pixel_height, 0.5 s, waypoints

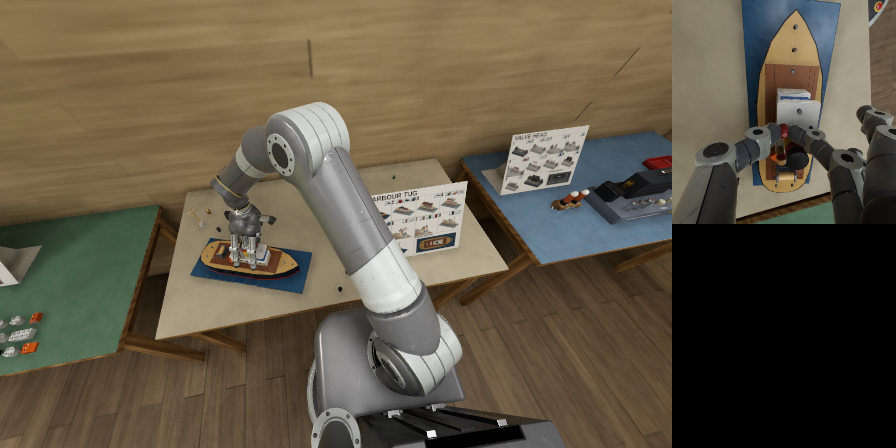R -299 755 446, -3 100 -8, -16 -8 -98, 6, tips 0 -15 175, 30 95 177, 0 14 178, -30 95 176. Base. Camera 926, 0 82 57, 100 0 0

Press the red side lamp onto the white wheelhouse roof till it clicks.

R254241175500500500494t500513495i500500500m500480490r500500500 B500500500
